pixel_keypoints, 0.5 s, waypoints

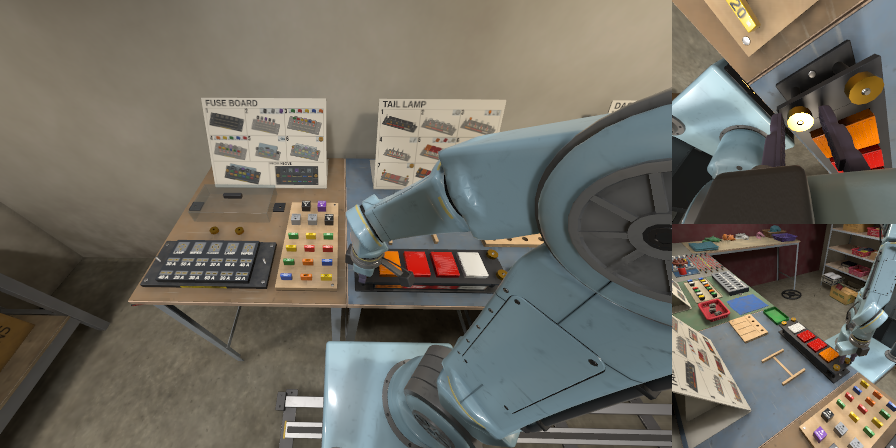R 65 126 555, 0 66 75, 37 -70 61, 35. Base. Camera 575, 0 -66 -76

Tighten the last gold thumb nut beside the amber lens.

R539533501540590504525564499 B500500500
